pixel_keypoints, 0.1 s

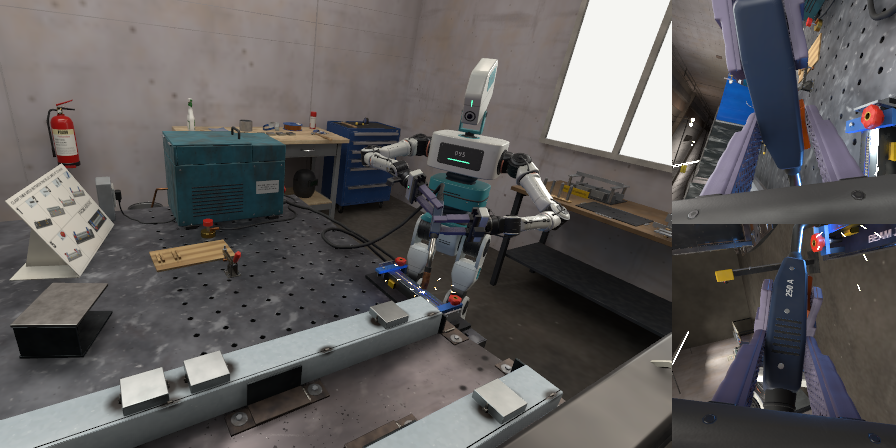R 365 -48 1363, 43 67 -61, 1 67 74, 39. L 348 3 1320, -100 0 4, 3 69 73, 46. Base. Camera 719, 10 -92 -39

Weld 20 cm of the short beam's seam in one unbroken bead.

R581448499601472503599484493 L632500500597508497599492503 B500500500
